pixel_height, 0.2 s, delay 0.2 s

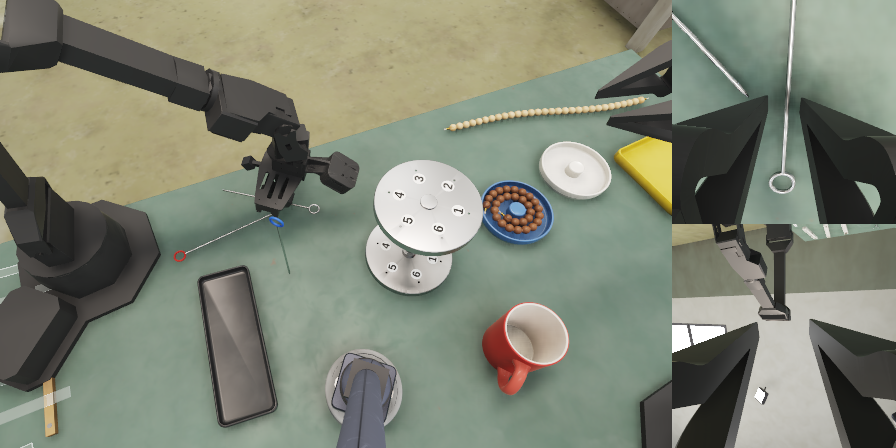R 249 254 262, -98 20 -2, 2 0 -100, 30. L -89 584 370, -11 99 3, 24 0 97, 19. Camera 599, 0 88 48, 100 -1 0

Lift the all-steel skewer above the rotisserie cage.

R618101345 L282199012500500500497
